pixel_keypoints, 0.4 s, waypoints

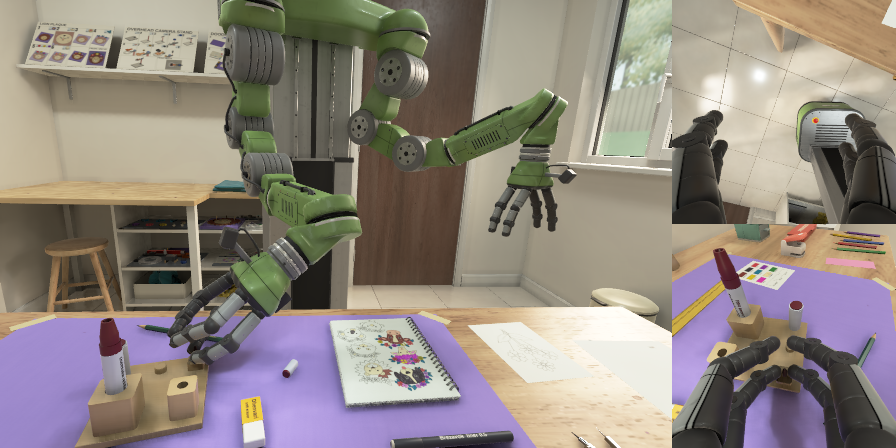R -191 153 437, -74 62 -26, -48 -22 85, 6, tips 18 -11 146, 18 11 147, -18 11 147, -18 -11 147. L 432 6 773, -3 97 23, -92 6 -39, 126, tips 18 74 147, 18 -74 147, -18 -74 147, -18 74 147. Base. Camera 301, 3 -97 -23

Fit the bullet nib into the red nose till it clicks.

R426581501355679506353667494t500505500i500494500m500497500r500503500 L693424500662506500706499500 B500500500
